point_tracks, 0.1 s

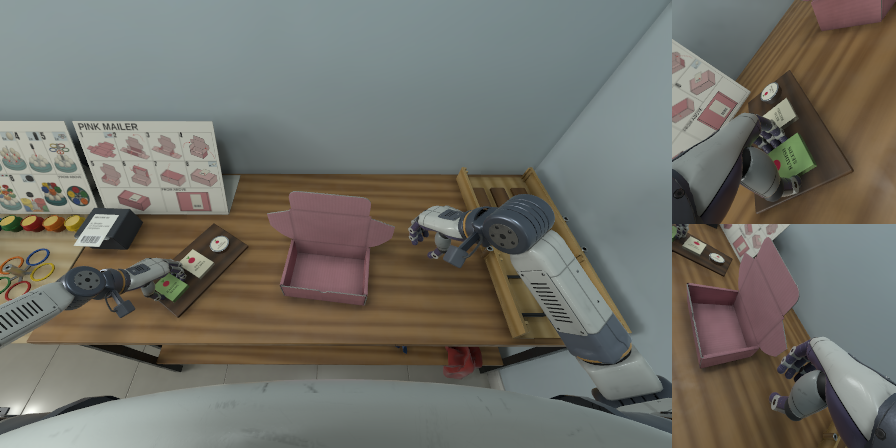R 199 50 607, 0 58 81, -56 -67 48, 29, tips 16 25 124, 21 69 125, 4 69 125, -13 69 122, -28 71 109. L -462 176 759, 0 58 81, -50 70 -50, 50, tips 16 -15 124, 21 -80 125, 4 -80 125, -13 -80 121, -28 -76 109. Base. Head 0 54. Camera 1526, 0 -58 -81
0: (440.6, 212.5, 0.510)
1: (431.6, 253.4, 0.596)
2: (415.7, 237.7, 0.619)
3: (0.016, 0.025, 0.124)
4: (0.021, 0.069, 0.125)
5: (0.004, 0.069, 0.125)
6: (-0.013, 0.069, 0.122)
7: (-0.028, 0.071, 0.109)
10: (145.6, 266.7, 0.661)
11: (159.7, 296.3, 0.741)
12: (179.8, 276.0, 0.776)
13: (0.016, -0.015, 0.124)
14: (0.021, -0.080, 0.125)
15: (0.004, -0.080, 0.125)
16: (-0.013, -0.080, 0.121)
17: (-0.028, -0.076, 0.109)
base: (0.000, 0.000, 0.000)
head: (-0.001, 0.951)

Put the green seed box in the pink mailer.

3: (0.015, 0.025, 0.124)
6: (-0.013, 0.068, 0.122)
10: (145.2, 266.3, 0.660)
11: (161.6, 293.8, 0.744)
12: (177.5, 277.8, 0.771)
13: (0.016, -0.032, 0.121)
14: (0.021, -0.069, 0.124)
15: (0.004, -0.074, 0.124)
16: (-0.012, -0.078, 0.122)
head: (-0.004, 0.950)
